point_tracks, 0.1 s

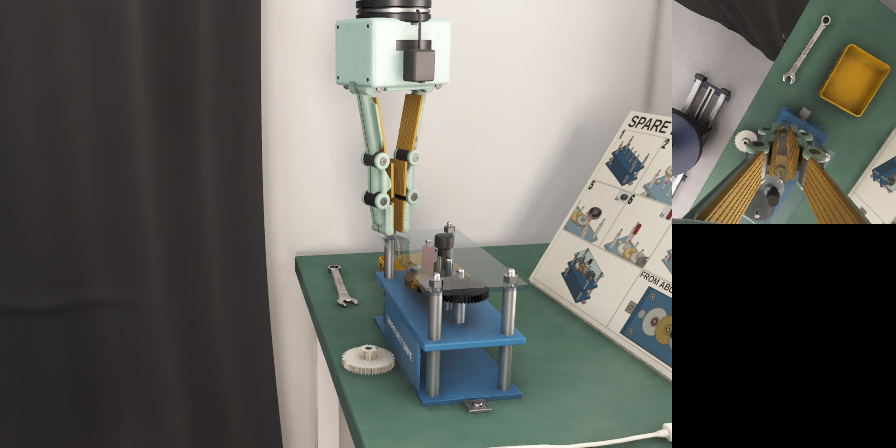R 70 -12 902, 1 97 25, 84 -14 52, 12. Base. Camera 370, 0 -97 -25
0: (391.1, 119.1, 0.872)
1: (379.7, 214.9, 0.894)
2: (399.7, 211.6, 0.910)
base: (0.000, 0.000, 0.000)

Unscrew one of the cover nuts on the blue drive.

0: (390.1, 118.1, 0.873)
1: (384.8, 213.7, 0.896)
2: (393.0, 210.7, 0.911)
